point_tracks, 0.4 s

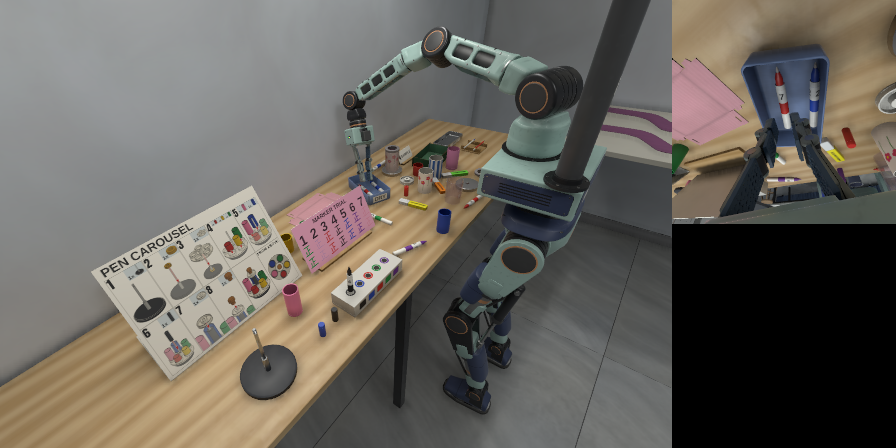R 115 -187 1333, 17 97 19, 85 -24 47, 21. Base. Camera 1491, -8 -80 -60
0: (360.0, 143.3, 1.310)
1: (360.4, 175.6, 1.324)
2: (369.1, 173.8, 1.343)
base: (0.000, 0.000, 0.000)

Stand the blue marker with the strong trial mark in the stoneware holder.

0: (358.8, 137.7, 1.301)
1: (361.7, 170.1, 1.325)
2: (368.2, 167.2, 1.352)
